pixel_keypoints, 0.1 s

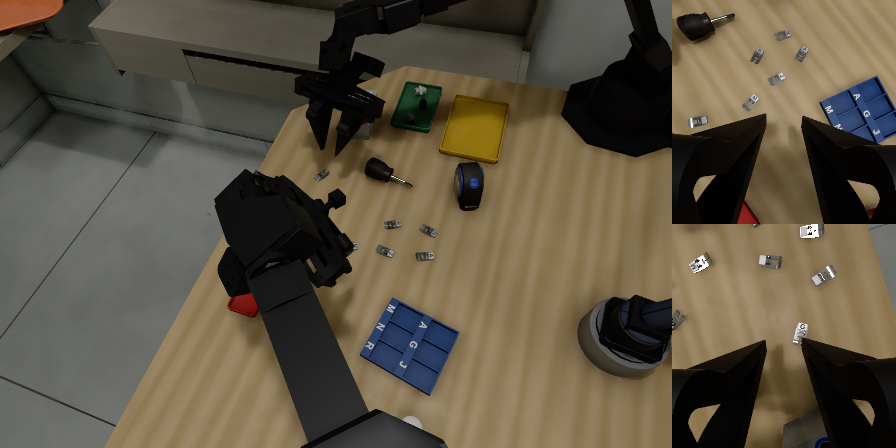R -8 -136 758, -11 75 65, -83 -43 35, 28. L 6 28 595, 46 26 85, 50 71 -49, 28. Camera 645, -7 -54 -84

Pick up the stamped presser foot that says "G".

R505301534501405527481385531 L456508518515543522493509517
